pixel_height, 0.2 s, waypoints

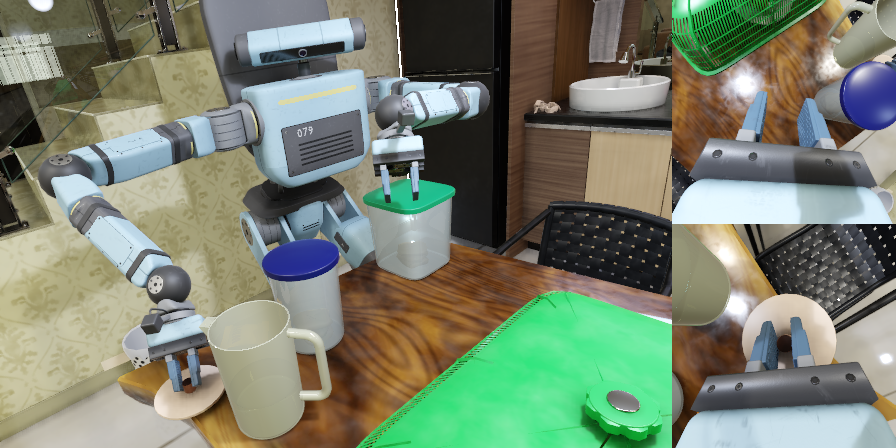R -325 500 576, 20 75 -63, -95 0 -30, 19. L 86 272 759, -7 71 -71, -100 0 10, 40. Camera 539, -5 39 92, 99 13 0

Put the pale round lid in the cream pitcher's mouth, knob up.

R185331121500475500481 L400191267499499501500
